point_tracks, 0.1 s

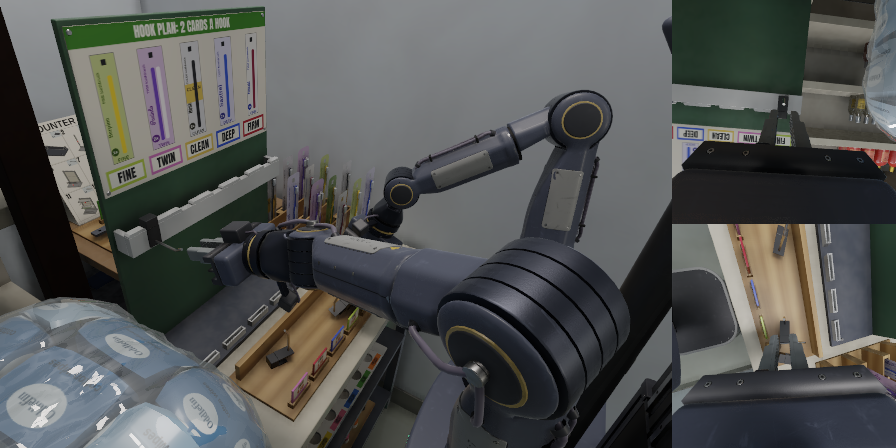R 38 107 906, -40 80 45, -75 -57 34, 14. L -216 41 668, -84 -1 54, -49 44 -75, 17. Base. Camera 721, 8 -84 -54
0: (377.1, 228.8, 0.852)
1: (358.7, 277.1, 0.900)
2: (346.6, 267.5, 0.912)
10: (255.8, 252.4, 0.603)
11: (192.3, 254.4, 0.654)
12: (209.1, 243.1, 0.682)
base: (0.000, 0.000, 0.000)

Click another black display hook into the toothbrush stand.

0: (371.1, 242.7, 0.867)
1: (352.1, 289.6, 0.913)
2: (341.0, 279.5, 0.927)
10: (255.6, 252.5, 0.603)
11: (192.1, 254.4, 0.654)
12: (208.9, 243.2, 0.682)
